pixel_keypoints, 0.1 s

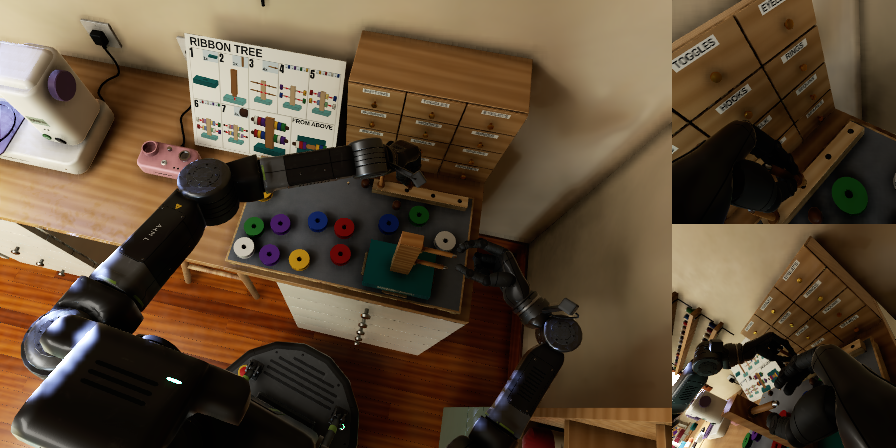R 259 70 887, -97 -22 11, 25 -86 44, 28, tips 15 25 125, 24 69 126, 7 69 126, -10 40 66, -21 39 59. L 171 -109 1037, 20 47 86, -56 77 -29, 0, tips 15 -38 124, 24 -54 126, 6 -51 125, -10 -40 58, -21 -41 53. Base. Camera 1059, 0 -39 -92

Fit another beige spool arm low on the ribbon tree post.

R686570500625564502627536499t500500500i500500500m500500500r500500500l500500500 L553386495565441486569432486t501491497i498507498m500503499r499499499l500499499 B500500500
